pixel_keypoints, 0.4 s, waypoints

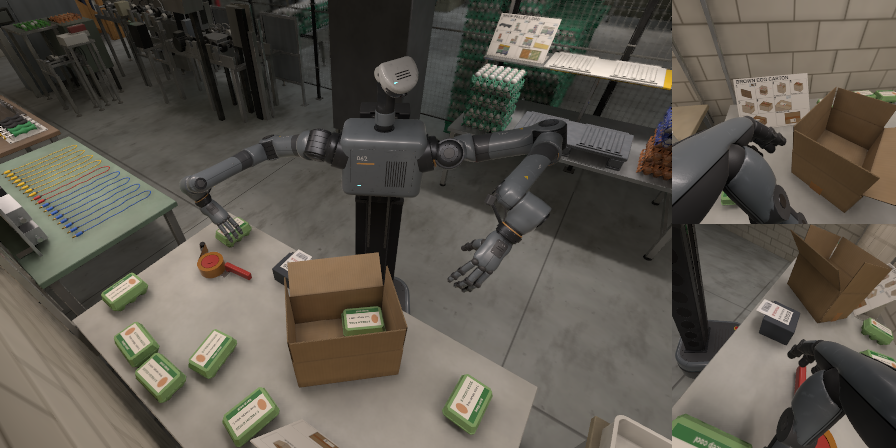R -450 4 1443, 5 52 85, 73 57 -39, 96, tips 17 -30 113, 31 122 113, 6 124 114, -20 124 110. L 342 111 956, -41 39 83, 42 -72 55, 96, tips 17 13 122, 29 -105 124, 6 -107 125, -18 -107 121. Base. Camera 1154, -4 -73 -68

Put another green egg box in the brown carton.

R383465572377480558395502567t500500500i500500500r500499500 L656537500t500500501i501498500m500500500r500500500 B500500500
